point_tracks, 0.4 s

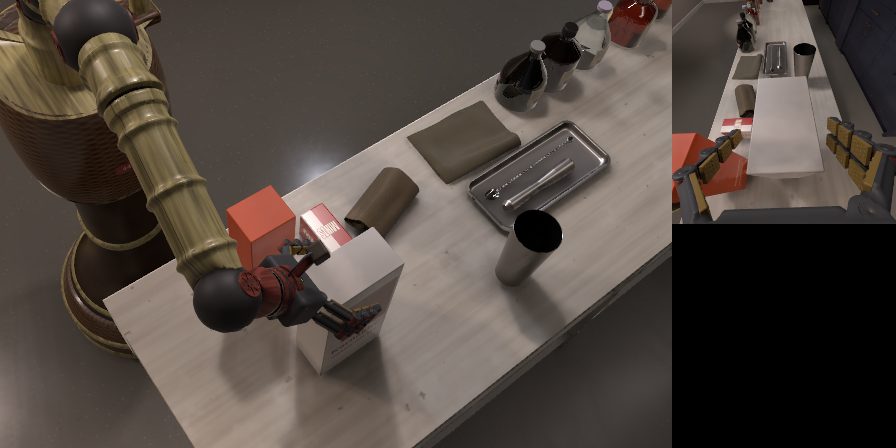R 11 88 1087, 51 -1 86, 60 72 -35, 127. Camera 1255, 8 -50 -86
0: (298.8, 286.5, 0.984)
1: (314.1, 245.4, 1.113)
2: (371.0, 316.2, 1.061)

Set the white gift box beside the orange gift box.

0: (301.4, 285.1, 0.992)
1: (316.6, 244.7, 1.121)
2: (373.1, 314.9, 1.068)
